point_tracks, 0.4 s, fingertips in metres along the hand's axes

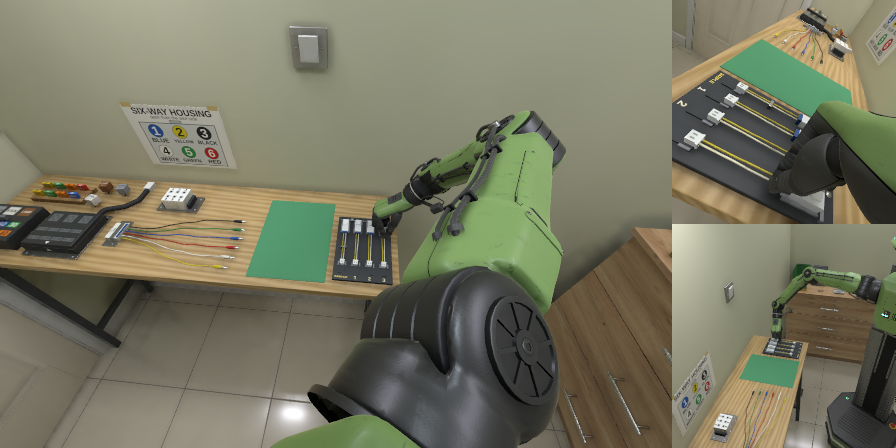R 138 29 824, -3 75 66, -99 -10 7, 0, tips 18 38 126, 17 48 124, 6 44 70, -10 40 63. Head -55 48. Camera 1458, 0 -67 -74
0: (388.9, 199.8, 0.745)
1: (385.8, 233.4, 0.823)
2: (378.9, 232.7, 0.825)
3 thumb: (0.018, 0.038, 0.126)
4 index: (0.017, 0.048, 0.124)
5 middle: (0.006, 0.044, 0.070)
6 ring: (-0.010, 0.040, 0.063)
head: (-0.961, 0.839)

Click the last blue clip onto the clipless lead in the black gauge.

0: (389.3, 199.5, 0.745)
1: (386.1, 234.0, 0.820)
2: (379.2, 233.3, 0.821)
3 thumb: (0.015, 0.038, 0.124)
4 index: (0.016, 0.052, 0.126)
5 middle: (0.006, 0.044, 0.073)
6 ring: (-0.010, 0.040, 0.065)
